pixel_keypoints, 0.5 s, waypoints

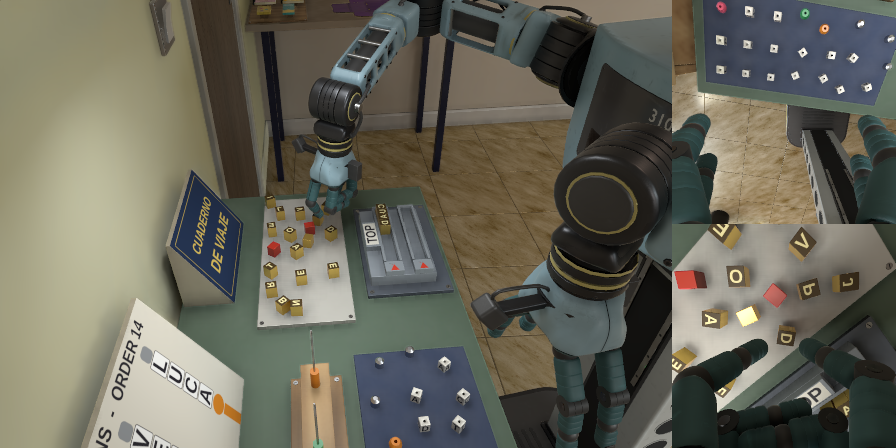R -4 -26 932, -2 76 65, 59 -51 62, 24, tips 19 -20 131, 19 20 131, -19 -19 81, -19 12 105. L 201 145 476, 3 79 62, -21 -60 77, 112, tips 19 66 131, 19 -66 131, -19 -66 131, -19 66 131. Base. Camera 1504, -3 -79 -62

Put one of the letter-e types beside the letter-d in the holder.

R448407558446497541444475551t500500500i500501500m500498504r500508490 L741592501 B500500500
